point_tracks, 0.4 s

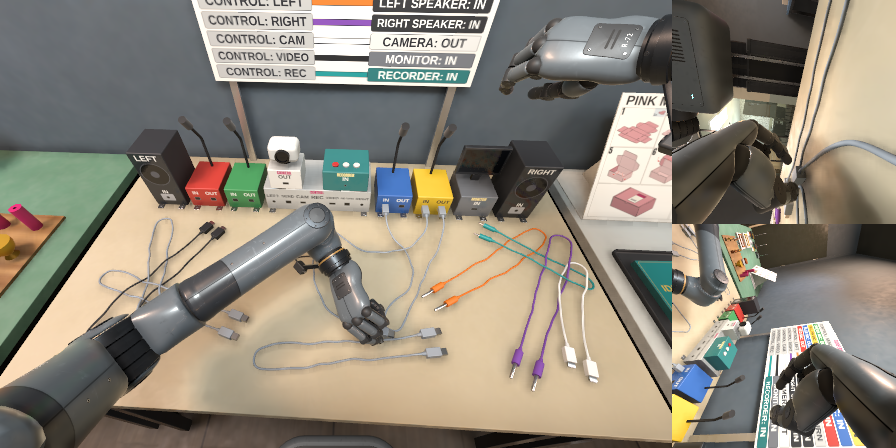R 268 -195 433, 2 -11 99, -93 -38 -3, 11, tips 16 27 123, 25 65 124, 6 44 75, -13 41 66. L 83 196 581, 71 58 39, 2 -58 82, 13, tips 17 -26 123, 25 -67 125, 6 -44 75, -13 -40 67. Base. Head 0 50. Camera 600, 0 -64 -77
0: (592.6, 47.1, 0.314)
1: (532.9, 90.1, 0.433)
2: (513.4, 81.6, 0.432)
3: (0.016, 0.027, 0.123)
4: (0.025, 0.065, 0.124)
5: (0.006, 0.044, 0.075)
6: (-0.013, 0.041, 0.066)
10: (333.3, 294.8, 0.534)
11: (377.4, 318.3, 0.594)
12: (379.1, 333.0, 0.568)
13: (0.017, -0.026, 0.123)
14: (0.025, -0.067, 0.125)
15: (0.006, -0.044, 0.075)
16: (-0.013, -0.040, 0.067)
base: (0.000, 0.000, 0.000)
head: (-0.001, 0.874)

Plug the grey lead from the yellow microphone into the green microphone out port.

0: (592.4, 47.0, 0.314)
1: (532.8, 90.0, 0.434)
2: (513.4, 81.7, 0.433)
3: (0.017, 0.027, 0.123)
4: (0.025, 0.064, 0.124)
6: (-0.013, 0.041, 0.067)
10: (333.9, 298.8, 0.544)
11: (377.2, 321.1, 0.606)
12: (379.0, 335.7, 0.579)
14: (0.026, -0.067, 0.125)
16: (-0.013, -0.040, 0.066)
